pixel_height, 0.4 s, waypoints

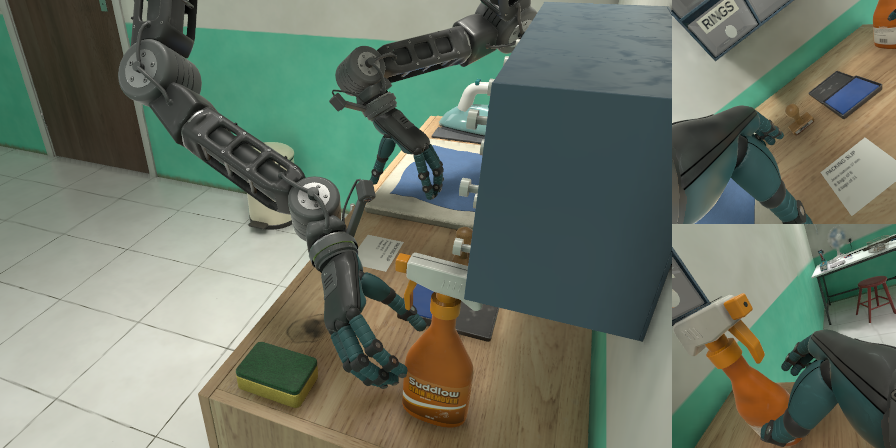R 75 453 477, 75 56 -34, -41 0 -91, 73, tips 15 3 124, 21 90 125, 4 92 125, -12 92 122. L 115 444 892, -2 100 -4, -85 0 52, 96, tips 15 12 123, 21 -106 124, 4 -106 125, -13 -107 122. Camera 550, -1 51 86, 100 2 0

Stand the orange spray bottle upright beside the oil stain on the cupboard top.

R435370070500501500499t500501500i500500500m500498500r500500500 L401184107500500500500
